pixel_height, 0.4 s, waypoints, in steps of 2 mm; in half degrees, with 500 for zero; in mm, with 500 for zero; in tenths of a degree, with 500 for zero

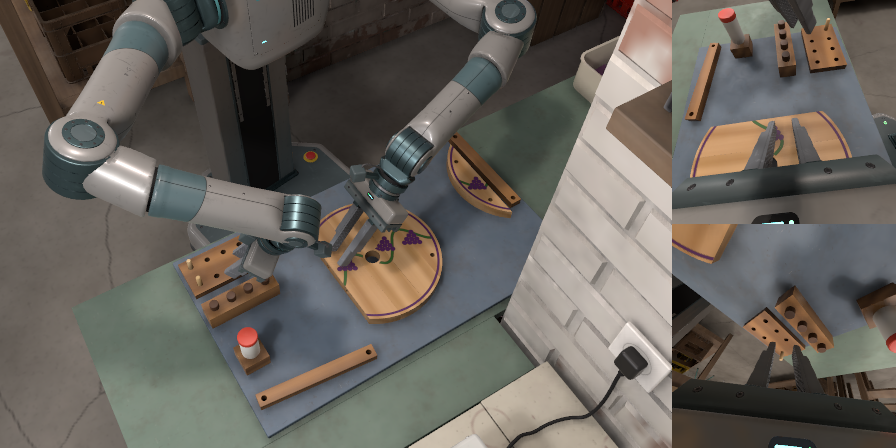R -195 1087 685, -50 84 23, -29 9 -95, 31. L 0 1135 738, -49 81 -31, -54 0 84, 30. Base. Camera 1966, 0 81 58, 100 1 0

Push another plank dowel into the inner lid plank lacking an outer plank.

R204269430495467523496 L336258403503500499501 B500500500
